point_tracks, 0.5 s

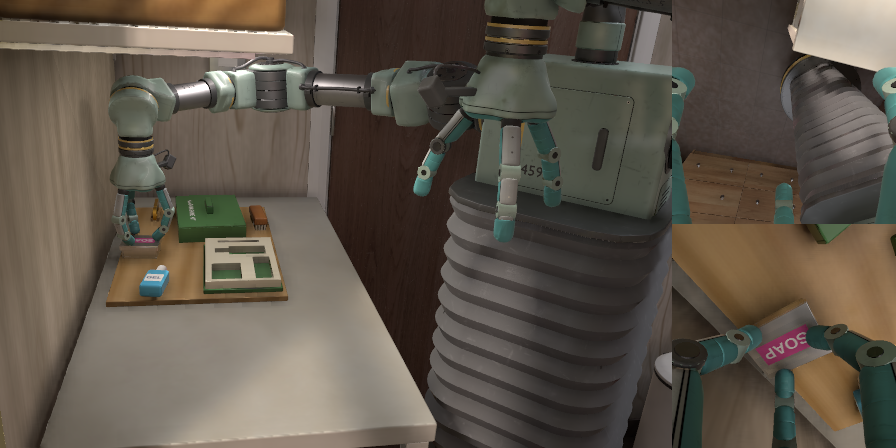R -361 15 1162, -6 93 35, 59 32 -74, 41, tips 0 -29 147, 24 15 148, -24 15 148. L 164 -24 662, -6 94 34, -81 -24 53, 142, tips 0 82 147, 71 -41 147, -71 -41 147. Base. Camera 488, 6 -94 -34
0: (136.3, 168.3, 1.120)
1: (133.6, 225.8, 1.184)
2: (145.5, 236.6, 1.139)
3: (0.000, -0.029, 0.147)
4: (0.024, 0.015, 0.148)
5: (-0.024, 0.015, 0.148)
10: (508.5, 84.6, 0.621)
11: (423.0, 183.8, 0.705)
12: (569.0, 218.6, 0.619)
13: (0.000, 0.082, 0.147)
14: (0.071, -0.041, 0.147)
15: (-0.071, -0.041, 0.147)
base: (0.000, 0.000, 0.000)

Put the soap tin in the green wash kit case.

0: (136.7, 165.2, 1.117)
1: (130.9, 220.5, 1.192)
2: (148.8, 236.5, 1.125)
3: (0.000, -0.044, 0.146)
4: (0.038, 0.022, 0.146)
5: (-0.038, 0.021, 0.146)
10: (511.1, 84.3, 0.620)
11: (424.9, 183.5, 0.704)
12: (571.2, 218.6, 0.619)
